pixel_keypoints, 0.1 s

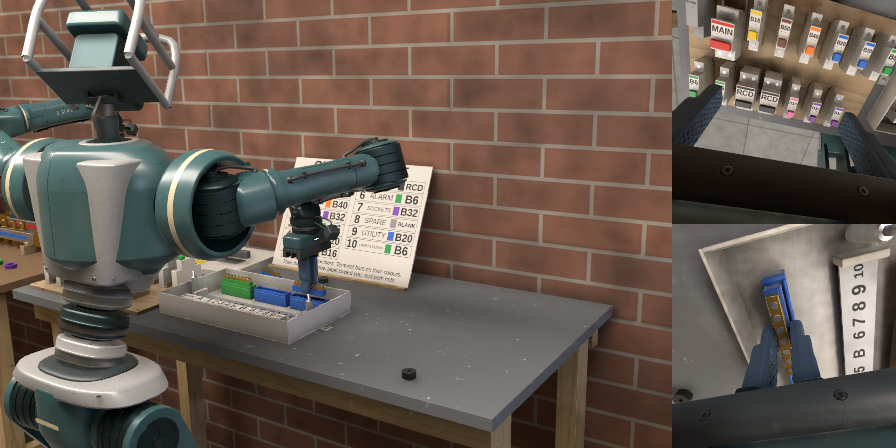R -59 133 1701, 3 97 23, -58 20 -79, 13. L -541 -91 1915, 3 97 23, 82 10 -56, 110. Base. Camera 569, -3 -97 -23

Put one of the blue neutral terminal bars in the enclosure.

R470511501476588499469593502 L276371500
